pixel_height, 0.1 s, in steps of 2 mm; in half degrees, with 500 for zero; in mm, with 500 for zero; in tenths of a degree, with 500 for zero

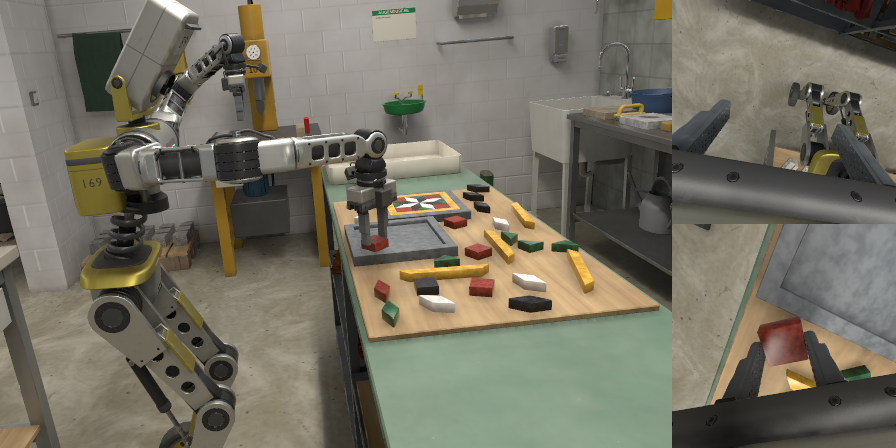R 52 418 1191, 0 100 0, 73 0 68, 44. L -310 189 1769, 0 100 0, 13 0 -99, 110. Base. Camera 1368, -2 31 95, 100 8 0

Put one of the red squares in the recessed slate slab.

R374230477500518500490 L240114589
